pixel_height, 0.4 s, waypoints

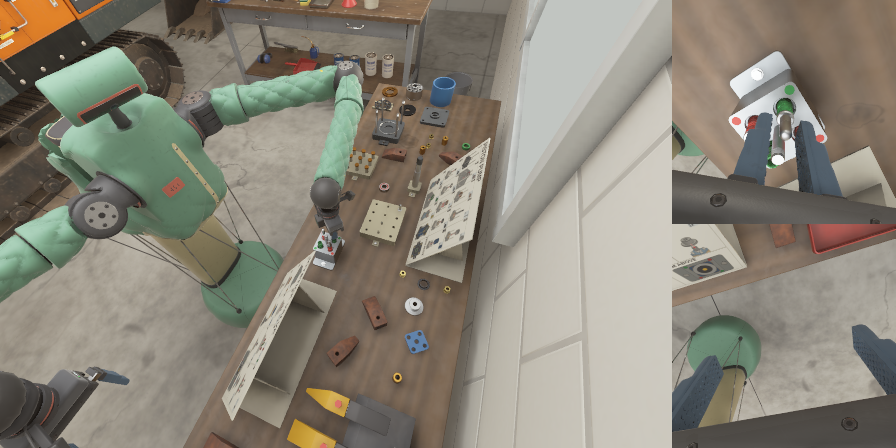R -500 625 19, 0 100 0, -42 0 -91, 110. L -82 862 545, 0 100 0, 40 0 -92, 21. Base. Camera 984, -7 83 56, 100 8 0

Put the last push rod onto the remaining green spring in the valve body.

R096412359500500500500 L334225153 B500500500
